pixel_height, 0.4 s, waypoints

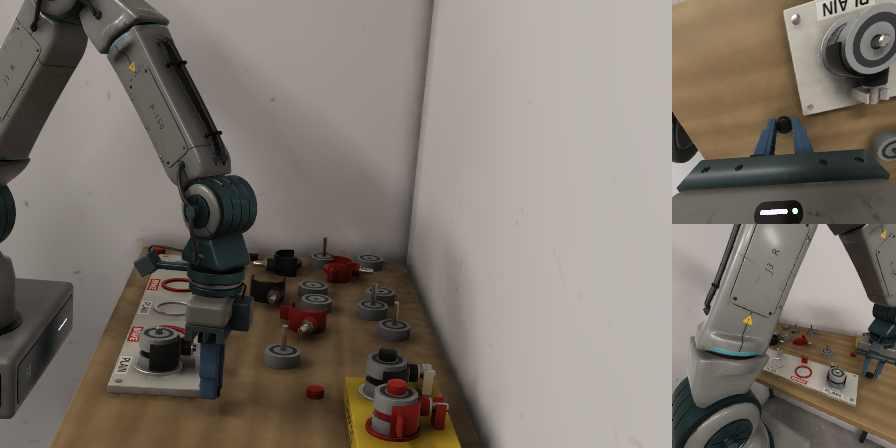R -111 509 1169, 1 100 -1, 9 1 100, 21. Camera 543, 2 24 97, 100 -8 0

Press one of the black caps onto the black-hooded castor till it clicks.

R180329081500500500479
